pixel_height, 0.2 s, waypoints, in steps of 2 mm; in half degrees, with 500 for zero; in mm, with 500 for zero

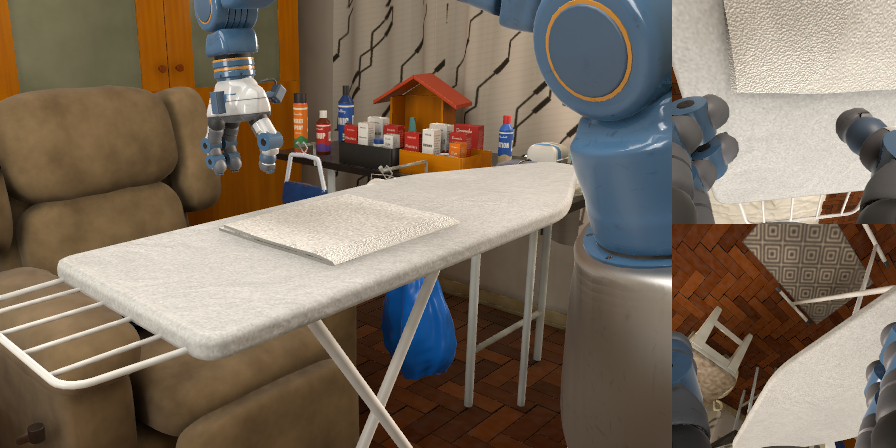R 399 87 934, 0 100 0, -100 0 0, 115, tips 0 -72 116, 15 70 117, -15 70 117. L -136 182 987, 9 99 -8, 76 -12 -64, 66, tips 0 45 116, 15 -43 117, -15 -43 117. Camera 1179, 0 28 96, 100 1 0

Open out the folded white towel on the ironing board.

R627093546 L243171486503509502489t500492499i500506499m500506499
